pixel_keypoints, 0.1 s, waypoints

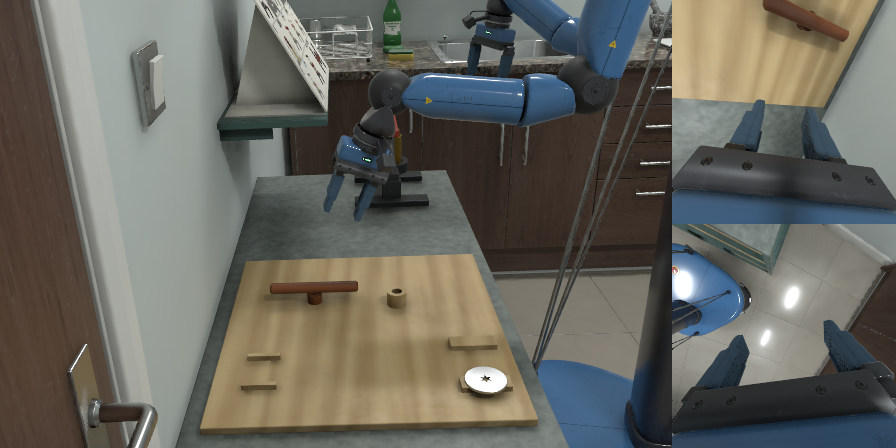R 389 -385 1763, -11 90 42, -58 -41 71, 94. L 14 -29 1223, -35 85 40, -93 -28 -22, 47. Base. Camera 1408, -4 -91 -40

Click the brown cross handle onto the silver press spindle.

R658206500665285500633269500 L528393494486474494521490494 B500500500
